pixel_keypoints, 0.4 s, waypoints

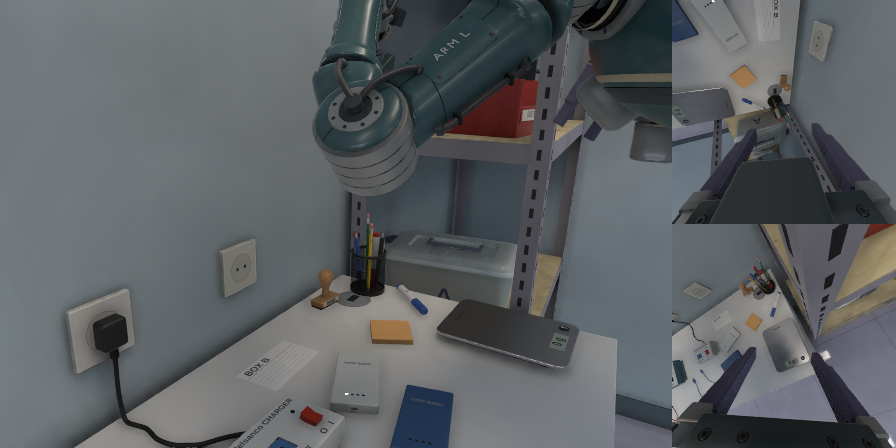R 409 -166 806, -42 82 39, 83 17 52, 80. L 26 -131 706, -4 61 79, -87 -41 27, 80. Camera 434, 2 -96 -28

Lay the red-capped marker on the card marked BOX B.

R780280511 L521297514
